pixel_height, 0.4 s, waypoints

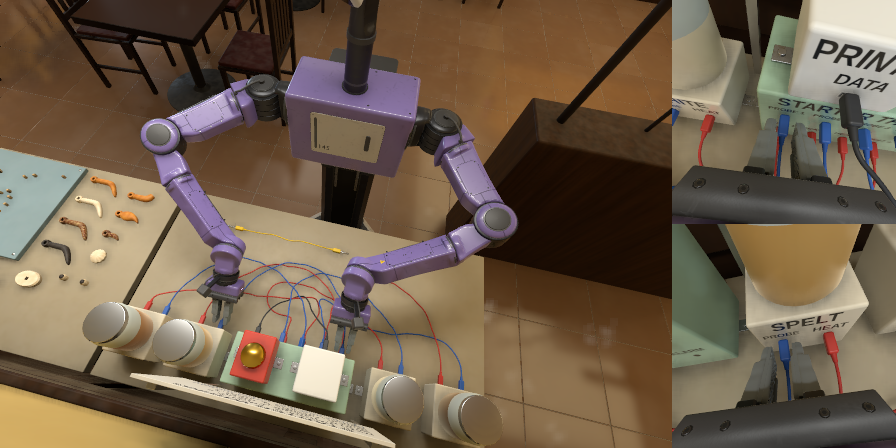R -282 927 184, -16 71 -69, -97 0 22, 21. L 64 873 106, -16 71 -69, -98 0 22, 21. Base. Camera 993, 5 88 47, 100 -5 0

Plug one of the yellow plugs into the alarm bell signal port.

R215281101518549492500 L340296156499449500500 B500500500
